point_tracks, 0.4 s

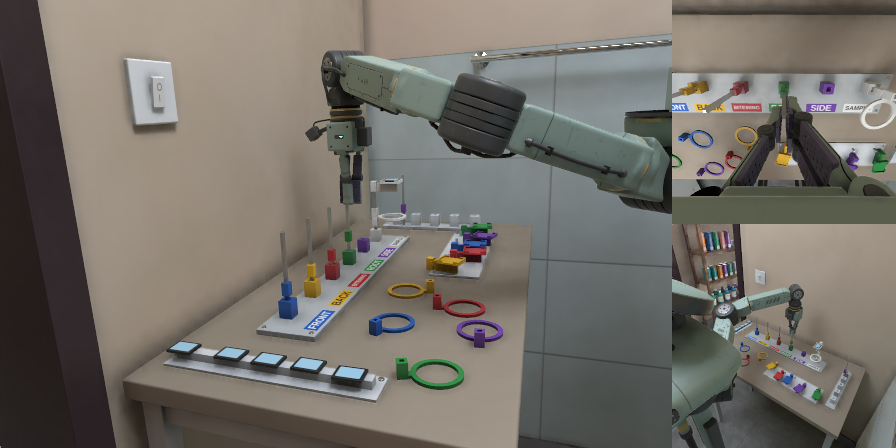R 27 -56 1003, 5 97 22, 37 -22 90, 4. Base. Camera 324, -5 -97 -22
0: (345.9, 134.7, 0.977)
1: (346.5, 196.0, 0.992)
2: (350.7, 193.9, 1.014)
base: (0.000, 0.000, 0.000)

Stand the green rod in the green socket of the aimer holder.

0: (346.1, 141.8, 0.980)
1: (347.1, 202.6, 0.997)
2: (350.5, 200.8, 1.015)
